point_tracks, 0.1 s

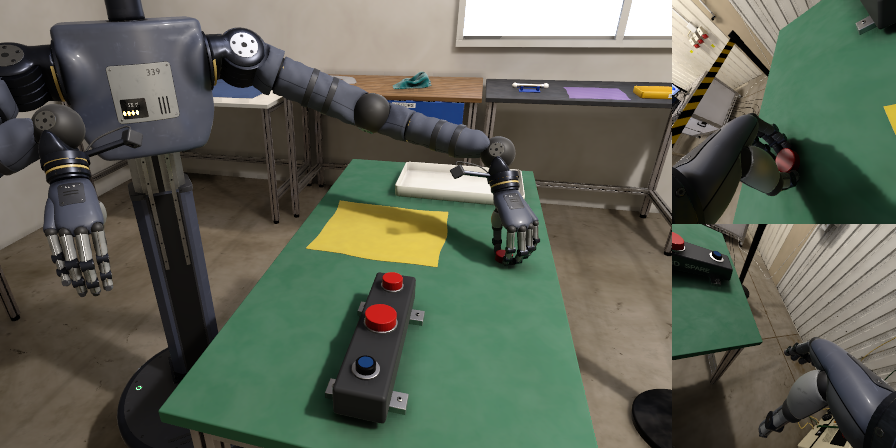R -365 65 721, 3 89 46, 42 40 -81, 96, tips 15 -12 123, 21 106 124, 4 106 125, -13 107 122, -28 104 102. L 366 66 1006, 3 89 45, -20 -44 88, 32, tips 15 -21 125, 21 -68 127, 4 -69 126, -12 -63 122, -28 -69 110. Base. Camera 542, -3 -89 -46
0: (79.9, 193.8, 0.667)
1: (101.0, 247.8, 0.768)
2: (101.8, 283.2, 0.674)
3: (0.015, -0.012, 0.123)
4: (0.021, 0.106, 0.124)
5: (0.004, 0.106, 0.125)
6: (-0.013, 0.107, 0.122)
7: (-0.028, 0.104, 0.102)
10: (510.8, 203.1, 0.952)
11: (496.8, 247.4, 1.029)
12: (509.1, 259.3, 0.983)
13: (0.015, -0.021, 0.125)
14: (0.021, -0.068, 0.127)
15: (0.004, -0.069, 0.126)
16: (-0.012, -0.063, 0.122)
17: (-0.028, -0.069, 0.110)
base: (0.000, 0.000, 0.000)

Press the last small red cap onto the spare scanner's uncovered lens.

0: (80.2, 193.8, 0.666)
1: (101.2, 247.7, 0.768)
2: (102.0, 283.2, 0.674)
10: (510.9, 198.3, 0.945)
11: (498.6, 244.9, 1.015)
12: (507.1, 253.0, 0.984)
13: (0.016, -0.031, 0.123)
14: (0.021, -0.062, 0.125)
15: (0.004, -0.065, 0.125)
16: (-0.012, -0.061, 0.122)
17: (-0.028, -0.062, 0.109)
